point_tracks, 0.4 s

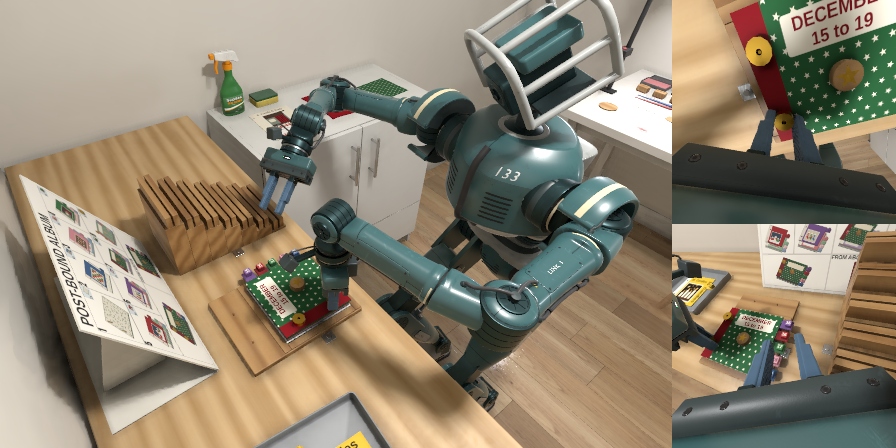R -138 -38 937, -36 92 -16, -91 -30 30, 28. L -8 149 875, -2 74 67, -11 -67 74, 23. Base. Camera 749, 2 -74 -67
0: (291.7, 155.5, 0.956)
1: (280.6, 208.4, 0.930)
2: (261.5, 202.1, 0.944)
10: (331.8, 255.7, 0.794)
11: (329.9, 288.5, 0.891)
12: (332.2, 305.6, 0.859)
base: (0.000, 0.000, 0.000)

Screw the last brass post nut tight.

10: (332.0, 255.7, 0.794)
11: (337.3, 292.6, 0.883)
12: (324.7, 301.2, 0.866)
